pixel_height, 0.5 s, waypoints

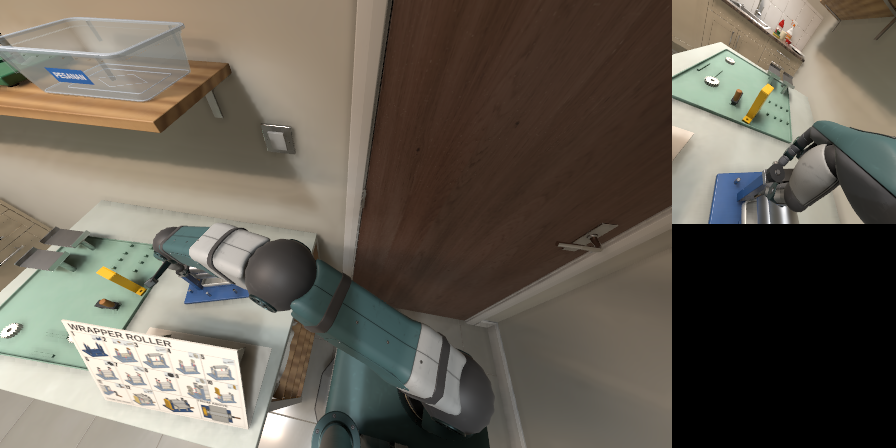R -485 643 304, -4 100 -7, -85 0 52, 16, tips 16 25 124, 16 70 125, 7 44 65. Base. Camera 803, 0 80 60, 100 0 0

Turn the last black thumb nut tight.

R179269161537450489503t500497500i499501500m500500508 B500500500
